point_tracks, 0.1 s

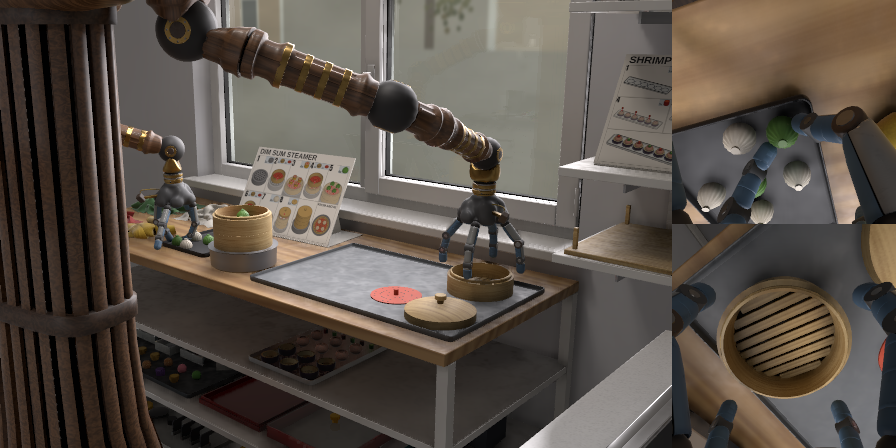R 374 97 1990, 1 97 25, -88 -11 47, 185, tips 0 -102 179, 103 0 179, 0 103 179, -103 0 179. L -501 41 2441, 1 96 29, -98 -5 21, 31, tips 0 25 179, 145 0 158, 0 -25 179, -146 0 158. Base. Camera 670, 0 -97 -25
0: (482.0, 215.6, 1.960)
1: (519.4, 266.3, 1.942)
2: (442.6, 255.4, 2.038)
3: (0.000, -0.102, 0.179)
4: (0.103, 0.000, 0.179)
5: (0.000, 0.103, 0.179)
6: (-0.103, 0.000, 0.179)
10: (174.0, 199.3, 2.407)
11: (169.3, 235.5, 2.446)
12: (184.2, 236.3, 2.436)
13: (0.000, 0.025, 0.179)
14: (0.145, 0.000, 0.158)
15: (0.000, -0.025, 0.179)
16: (-0.146, 0.000, 0.158)
base: (0.000, 0.000, 0.000)

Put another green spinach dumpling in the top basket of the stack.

0: (482.0, 215.7, 1.961)
1: (519.4, 266.4, 1.942)
2: (442.6, 255.5, 2.038)
4: (0.102, 0.000, 0.179)
6: (-0.102, 0.000, 0.179)
10: (174.2, 197.0, 2.404)
11: (171.7, 233.4, 2.442)
12: (182.2, 234.0, 2.435)
13: (0.000, 0.021, 0.178)
14: (0.138, 0.000, 0.164)
15: (0.000, -0.020, 0.177)
16: (-0.139, 0.000, 0.164)
